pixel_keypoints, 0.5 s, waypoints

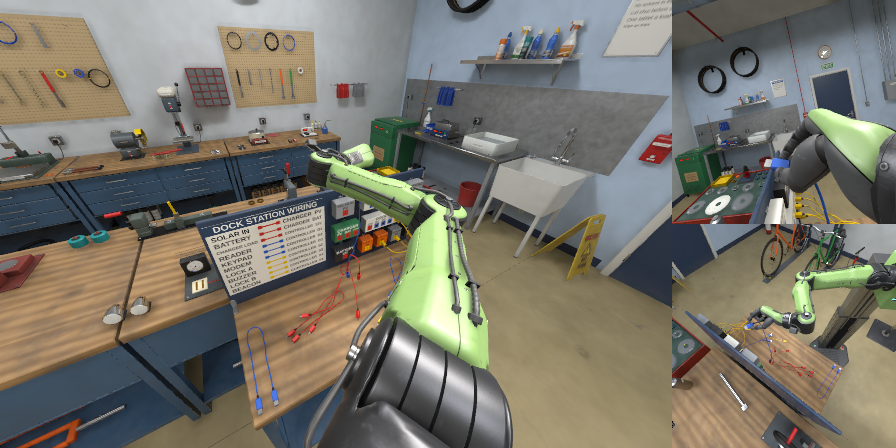R 73 -205 723, 12 -7 99, 89 -43 -14, 2, tips 13 35 123, 16 60 124, 7 45 63, -10 43 56. Base. Head -60 36. Camera 814, 0 -81 -58

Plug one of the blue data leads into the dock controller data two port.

R516364436514387447518383450t504522491i504477489m500500500r500500501 B500500500
